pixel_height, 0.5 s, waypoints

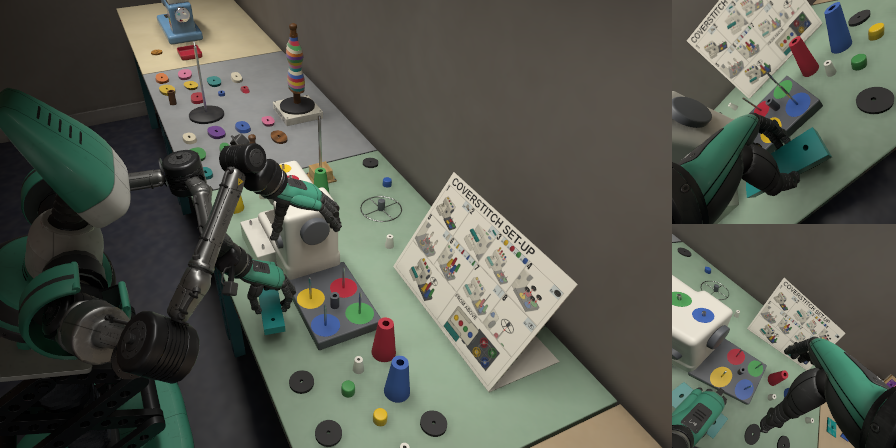R -68 684 828, 0 100 0, 92 0 40, 96, tips 15 -12 123, 21 106 124, 4 106 125, -13 107 122, -28 104 102. L -152 940 850, 0 100 0, -97 0 -26, 43, tips 15 -15 124, 24 -72 125, 6 -73 125, -10 -41 58, -21 -40 53. Base. Camera 1008, 0 63 77, 100 0 0

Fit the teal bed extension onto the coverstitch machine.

R302226324t500500500i500500500m500500500r500500500l500500500 L251265107500489500485t502475495i499512497m500512496r499499498l500499499
